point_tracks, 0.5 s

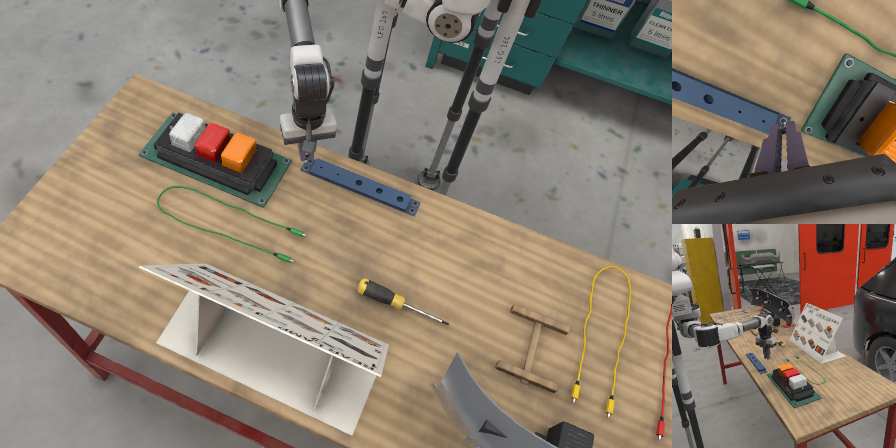R -66 -157 1275, -8 50 86, -97 17 -19, 8. Base. Camera 1106, 8 -51 -86
0: (307.6, 117.7, 1.171)
1: (311.8, 152.2, 1.277)
2: (299.6, 154.1, 1.272)
base: (0.000, 0.000, 0.000)

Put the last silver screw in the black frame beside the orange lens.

0: (286.7, 114.1, 1.158)
1: (291.4, 147.5, 1.266)
2: (281.1, 152.5, 1.257)
